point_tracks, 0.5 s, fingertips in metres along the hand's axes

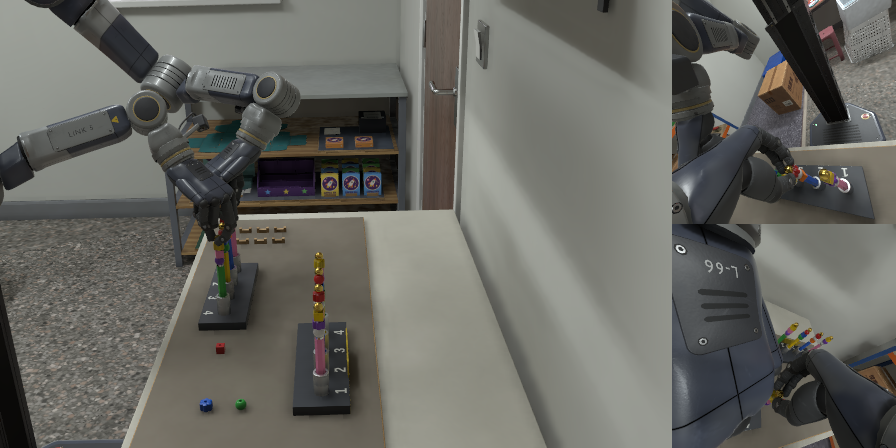R -207 19 1301, 2 92 39, 87 18 -47, 7, tips 15 35 125, 24 58 125, 7 56 126, -10 43 56, -22 42 51. L -207 -24 1403, 3 92 39, 86 -22 46, 6, tips 16 -35 124, 24 -59 126, 6 -55 125, -10 -43 55, -22 -42 51. Base. Camera 1462, -3 -92 -39
0: (209.8, 168.6, 1.254)
1: (209.8, 232.7, 1.307)
2: (222.0, 235.6, 1.294)
3 thumb: (0.015, 0.035, 0.125)
4 index: (0.024, 0.058, 0.125)
5 middle: (0.007, 0.056, 0.126)
6 ring: (-0.010, 0.043, 0.056)
7 little: (-0.022, 0.042, 0.051)
10: (218.7, 148.6, 1.356)
11: (230.8, 208.5, 1.409)
12: (217.7, 211.5, 1.397)
13 thumb: (0.016, -0.035, 0.124)
14 index: (0.024, -0.059, 0.126)
15 middle: (0.006, -0.055, 0.125)
16 ring: (-0.010, -0.043, 0.055)
17 little: (-0.022, -0.042, 0.051)
base: (0.000, 0.000, 0.000)

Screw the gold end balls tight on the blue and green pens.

0: (210.0, 168.7, 1.253)
1: (204.1, 235.4, 1.297)
2: (226.9, 233.2, 1.304)
3 thumb: (0.015, 0.030, 0.125)
4 index: (0.024, 0.063, 0.125)
5 middle: (0.007, 0.064, 0.126)
6 ring: (-0.010, 0.041, 0.060)
7 little: (-0.021, 0.039, 0.055)
10: (218.4, 148.8, 1.356)
11: (228.2, 206.5, 1.419)
12: (220.0, 213.8, 1.387)
13 thumb: (0.015, -0.030, 0.124)
14 index: (0.024, -0.063, 0.126)
15 middle: (0.006, -0.062, 0.125)
16 ring: (-0.010, -0.039, 0.059)
17 little: (-0.021, -0.039, 0.054)
